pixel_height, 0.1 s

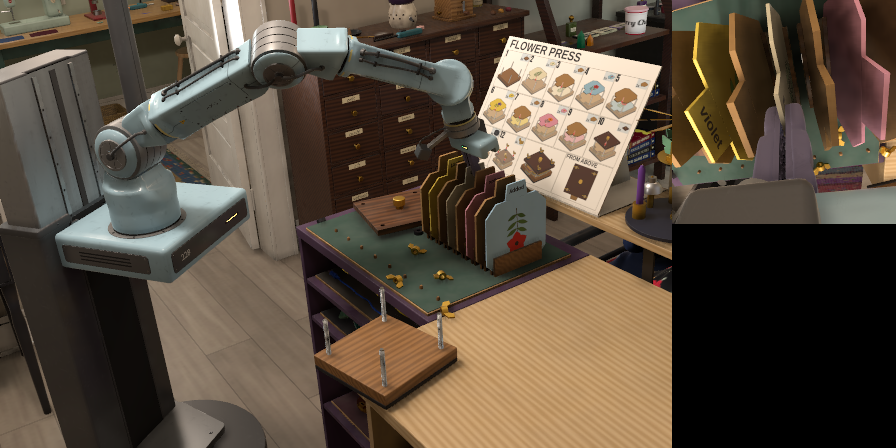R 218 605 1495, 23 97 12, 50 -1 -87, 2. Base. Camera 788, -4 42 90, 100 10 0

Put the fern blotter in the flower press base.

R472162194500500500499
